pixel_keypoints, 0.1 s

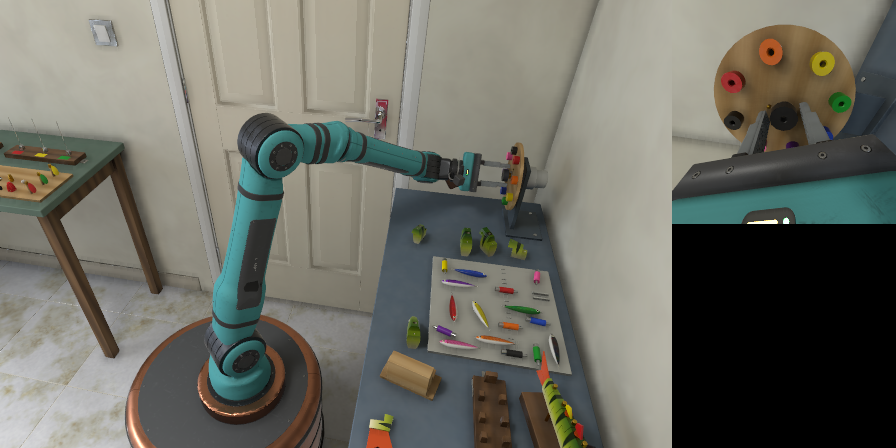R 490 -142 1341, 98 12 -16, -8 97 23, 44. Base. Camera 875, 0 -79 -61

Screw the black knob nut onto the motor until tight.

R624420500667420503665432496 B500500500
